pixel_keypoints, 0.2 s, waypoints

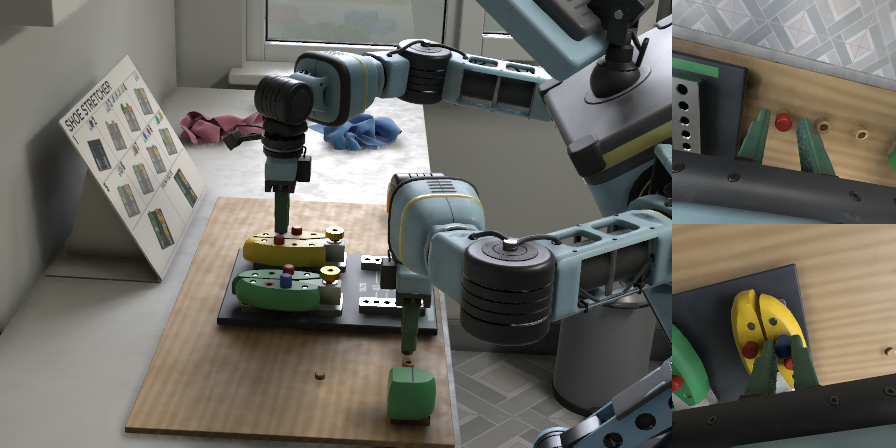R -89 -3 1699, -4 92 39, 4 -39 92, 16. L 103 157 1471, -4 92 39, -4 39 -92, 30. Base. Camera 757, 3 -92 -39

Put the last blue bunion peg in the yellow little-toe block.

R446400502444505506445499497 L576551500572678500571652500 B501500500
